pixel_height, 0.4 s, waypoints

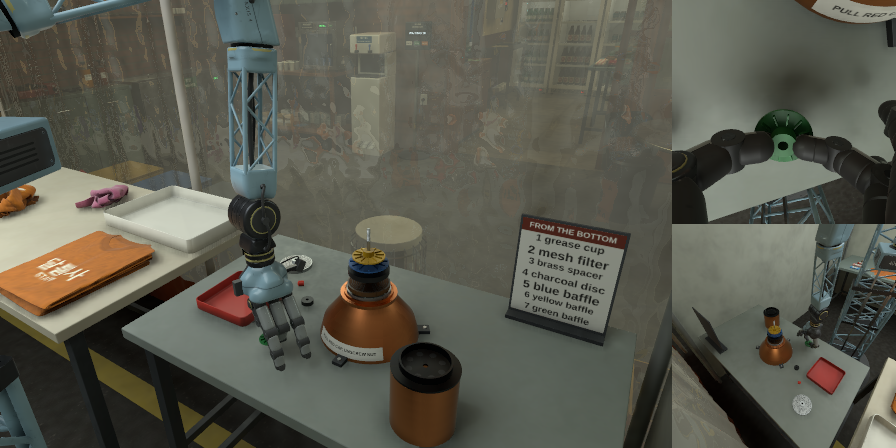R -163 644 833, 4 100 -7, 56 -8 -83, 15, tips 0 -21 157, 30 95 177, 0 18 159, -30 96 176. Camera 693, -1 42 91, 100 3 0

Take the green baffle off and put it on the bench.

R270348009500506499485t500507496i500500499m500488494r500499500
